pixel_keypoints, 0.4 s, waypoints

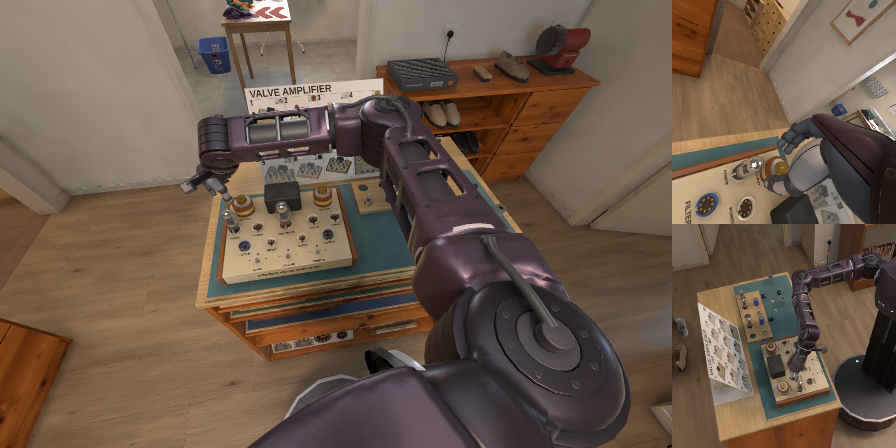R -260 -66 574, 1 60 80, -75 -52 41, 37, tips 13 14 105, 20 64 106, 5 64 105, -9 34 56, -18 33 50. Base. Head -35 53. Camera 611, 0 -61 -79

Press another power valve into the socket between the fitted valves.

R364389501396464499380445503t500500500i500501500m500501500r500500500l500500500 B480431501 E502500
